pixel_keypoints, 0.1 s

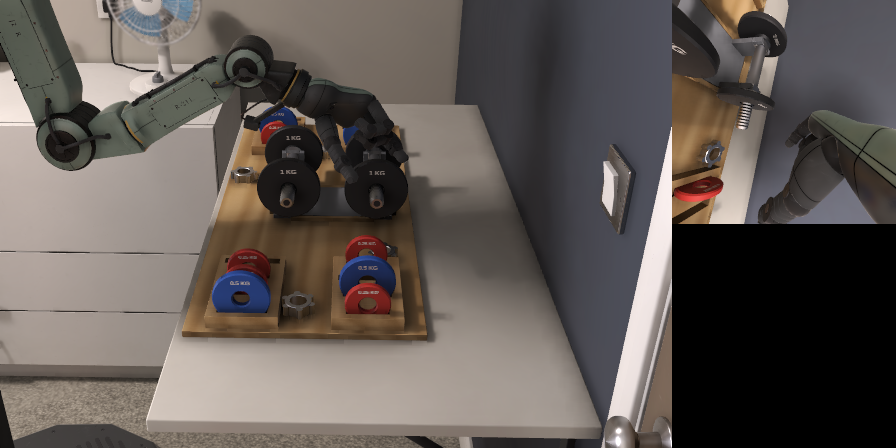R 65 -100 1331, 53 82 -21, 73 -32 61, 68, tips 19 -3 149, 20 115 150, 8 52 90, -14 48 80. Base. Camera 738, 1 -88 -48

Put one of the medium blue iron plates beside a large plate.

R506331495517428492558411483t500500500i500500500m500499500r500500500 B500500500
